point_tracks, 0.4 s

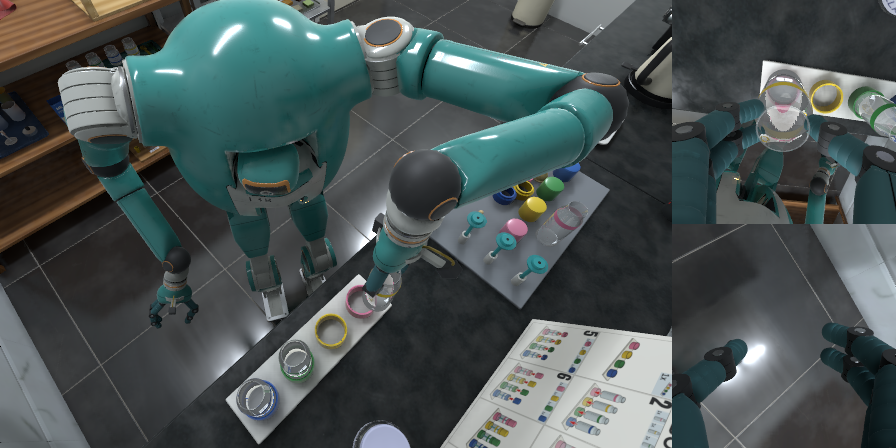R -489 289 1058, -26 82 50, -91 -5 -40, 61, tips 0 -39 145, 12 39 146, -12 39 146. L 82 80 563, -4 51 86, -63 65 -42, 32, tips 0 26 145, 12 -24 147, -12 -24 147. Base. Camera 1536, 3 -51 -86
0: (174.0, 290.1, 0.998)
1: (187.2, 318.3, 1.074)
2: (157.5, 320.0, 1.042)
3: (0.000, -0.039, 0.145)
4: (0.012, 0.039, 0.146)
5: (-0.012, 0.039, 0.146)
10: (401.1, 237.1, 0.460)
11: (376.7, 284.8, 0.552)
12: (395.4, 261.6, 0.574)
13: (0.000, 0.026, 0.145)
14: (0.012, -0.024, 0.147)
15: (-0.012, -0.024, 0.147)
base: (0.000, 0.000, 0.000)

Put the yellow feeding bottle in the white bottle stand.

0: (173.9, 290.1, 0.998)
1: (187.1, 318.4, 1.074)
2: (157.5, 320.1, 1.042)
10: (340.5, 277.3, 0.470)
11: (329.0, 313.9, 0.565)
12: (343.9, 297.1, 0.581)
13: (0.000, 0.013, 0.142)
14: (0.012, -0.013, 0.144)
15: (-0.012, -0.013, 0.144)
